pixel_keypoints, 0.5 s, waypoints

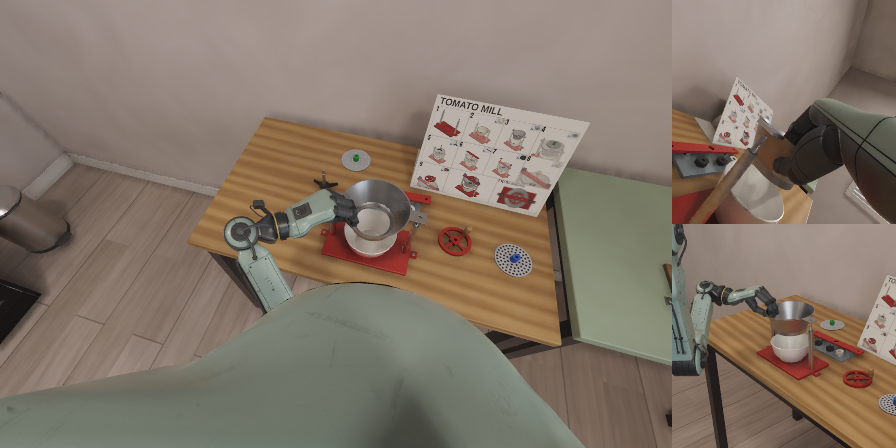R 24 -25 744, 68 18 71, 65 -60 -47, 0, tips 20 46 148, 26 67 150, 5 63 148, -17 64 145. Camera 802, 0 -52 -85

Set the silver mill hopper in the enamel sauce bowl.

R473470507506490505511483505t498519493i500485494m500498499r501495498
